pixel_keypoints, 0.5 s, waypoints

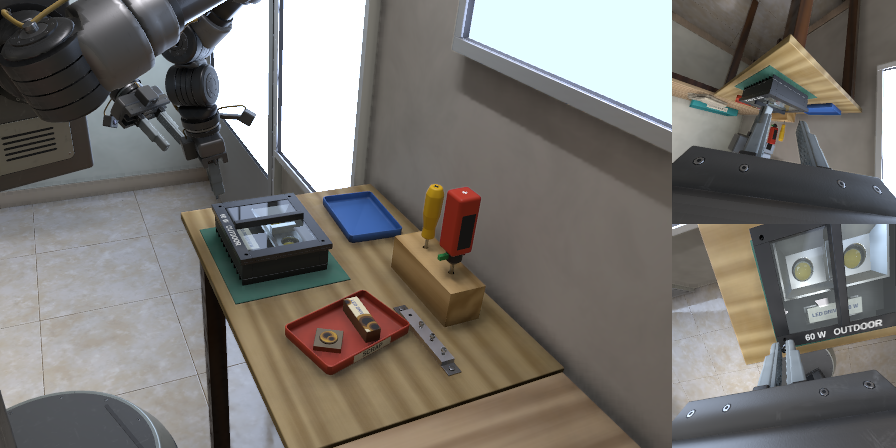R -231 -73 1191, 9 82 57, 40 49 -77, 8. L -339 -172 1259, 67 74 -5, 51 -40 76, 36. Base. Camera 658, 6 -86 -50

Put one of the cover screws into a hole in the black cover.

R371371508382449506386457510 L298311500 B500500500
